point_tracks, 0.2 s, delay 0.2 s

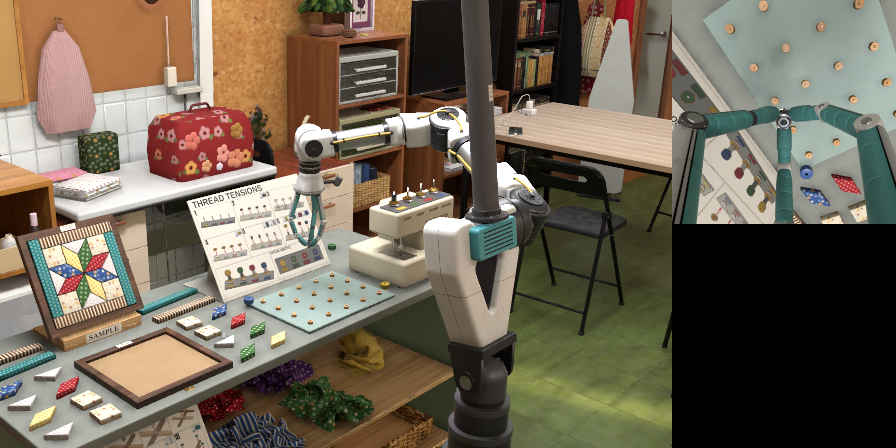R -74 49 2341, -2 95 32, -24 31 -92, 10, tips 0 -12 199, 10 6 199, -10 6 199. Base. Camera 1717, 1 -95 -32
0: (308.6, 199.5, 2.302)
1: (309.8, 238.8, 2.354)
2: (306.9, 242.3, 2.327)
3: (0.000, -0.012, 0.199)
4: (0.010, 0.006, 0.199)
5: (-0.010, 0.006, 0.199)
base: (0.000, 0.000, 0.000)

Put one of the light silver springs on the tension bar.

0: (338.8, 171.1, 2.328)
1: (339.3, 211.2, 2.375)
2: (337.6, 213.3, 2.357)
3: (0.000, 0.000, 0.195)
4: (-0.004, -0.003, 0.194)
5: (0.004, -0.003, 0.194)
